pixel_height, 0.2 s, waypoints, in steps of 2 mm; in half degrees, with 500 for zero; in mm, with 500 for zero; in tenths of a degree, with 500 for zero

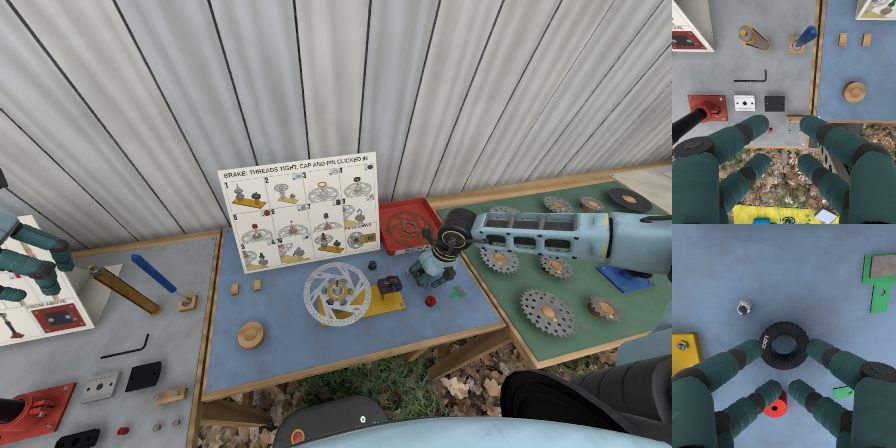R 254 600 317, 0 100 0, 98 0 21, 33, tips 19 -24 131, 19 25 131, -19 11 128, -19 -10 128. L -410 296 158, 0 100 0, 98 0 21, 24, tips 19 20 131, 19 -20 131, -19 -20 131, -19 20 131. Base. Camera 1395, 0 76 66, 100 0 0

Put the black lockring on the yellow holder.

R426279397500500500485t500505499i500492498m500507502r500493502 L037277549500500500501t500500500i500500500m500500500r500500500 B500500500
